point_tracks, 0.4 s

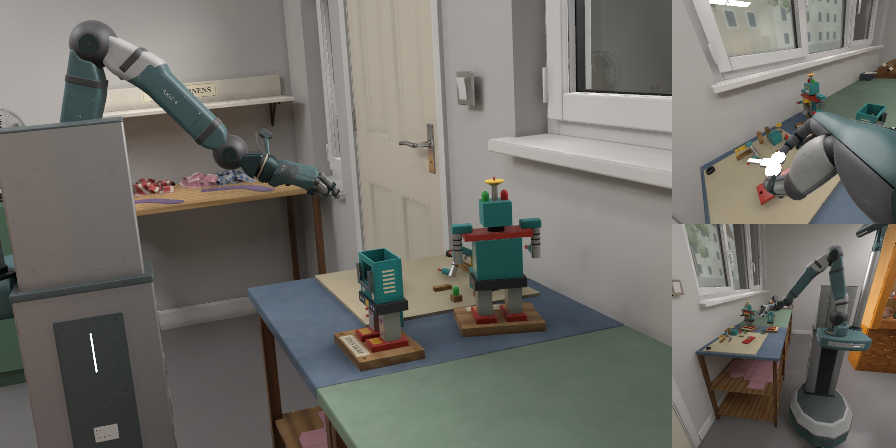R -21 -68 1742, 57 45 69, 75 6 -66, 23, tips 15 20 124, 15 72 125, 6 45 63. Base. Camera 557, -8 -97 -22
0: (293.5, 166.1, 1.659)
1: (318.8, 192.4, 1.756)
2: (333.0, 193.1, 1.727)
3: (0.015, 0.020, 0.124)
4: (0.015, 0.072, 0.125)
5: (0.006, 0.045, 0.063)
base: (0.000, 0.000, 0.000)

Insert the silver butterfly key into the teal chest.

0: (293.5, 166.1, 1.660)
1: (321.2, 192.4, 1.752)
2: (330.4, 192.9, 1.733)
3: (0.016, 0.031, 0.122)
4: (0.017, 0.060, 0.123)
base: (-0.064, 0.000, 0.002)
